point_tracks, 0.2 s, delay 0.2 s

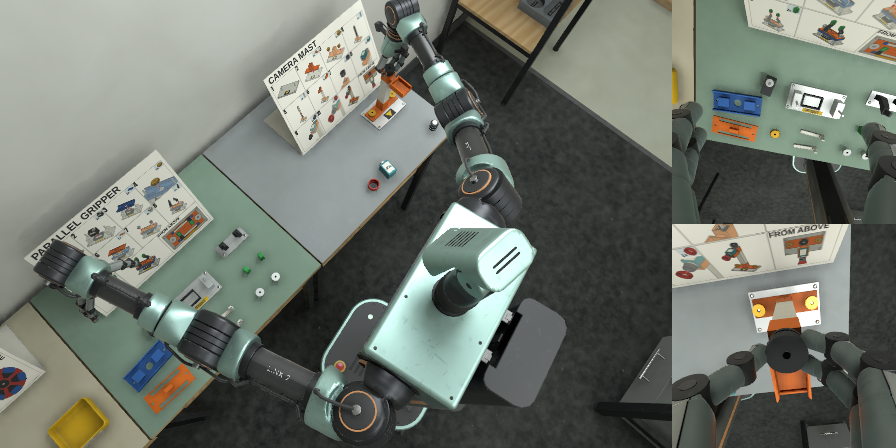R 163 -475 1465, -4 34 94, 75 -62 25, 24, tips 0 -20 145, 12 21 146, -12 20 146. L -526 153 1125, -3 34 94, 54 -79 30, 126, tips 0 75 145, 12 -74 147, -12 -74 147. Base. Camera 1434, 3 -33 -94
0: (394.3, 40.4, 1.353)
1: (383.1, 71.6, 1.460)
2: (393.4, 63.9, 1.471)
3: (0.000, -0.020, 0.145)
4: (0.012, 0.021, 0.146)
5: (-0.012, 0.020, 0.146)
10: (87.8, 276.3, 1.012)
11: (131.8, 263.0, 1.147)
12: (89.5, 314.4, 1.104)
13: (0.000, 0.075, 0.145)
14: (0.012, -0.074, 0.147)
15: (-0.012, -0.074, 0.147)
base: (0.000, 0.000, 0.000)

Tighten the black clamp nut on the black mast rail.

0: (394.1, 40.0, 1.353)
1: (383.3, 66.4, 1.466)
2: (392.8, 68.1, 1.465)
3: (0.000, 0.006, 0.132)
4: (0.012, -0.001, 0.137)
5: (-0.012, 0.000, 0.138)
10: (87.8, 276.4, 1.012)
11: (131.8, 263.1, 1.147)
12: (89.5, 314.5, 1.103)
base: (0.000, 0.000, 0.001)
